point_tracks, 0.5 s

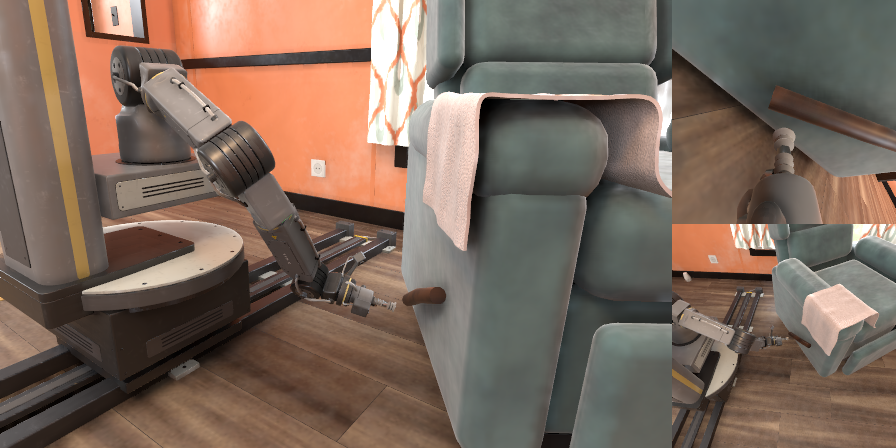R 129 184 932, 95 30 -7, 18 -71 -68, 40. Base. Camera 571, 1 -96 -29
0: (341.9, 289.3, 0.941)
1: (390.0, 314.1, 0.953)
2: (397.4, 298.4, 0.912)
base: (0.000, 0.000, 0.000)

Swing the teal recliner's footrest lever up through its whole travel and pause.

0: (364.1, 293.4, 0.935)
1: (412.1, 318.3, 0.947)
2: (420.6, 302.7, 0.906)
